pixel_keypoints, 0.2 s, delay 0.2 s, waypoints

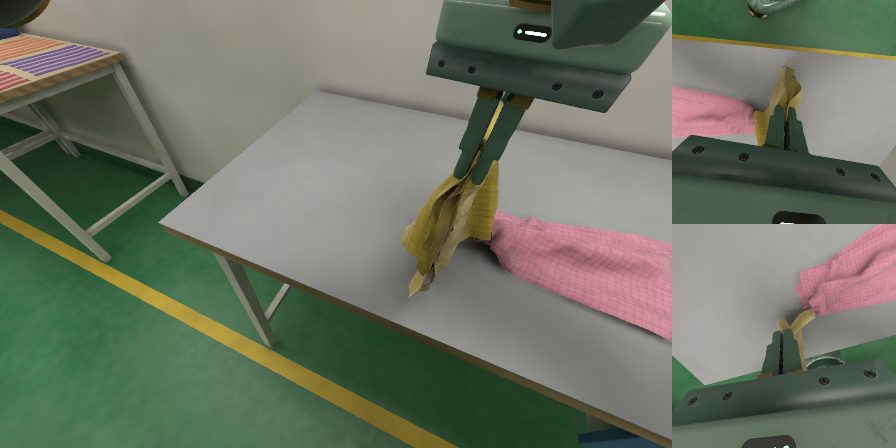R 210 -162 344, -3 67 74, 85 41 -34, 2. L 124 -53 249, 0 66 75, -84 -40 36, 4. Base. Head 0 48. Camera 515, 0 -67 -74

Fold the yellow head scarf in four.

R727125501658304499672309503 L711160502619405505651419498 B500500501
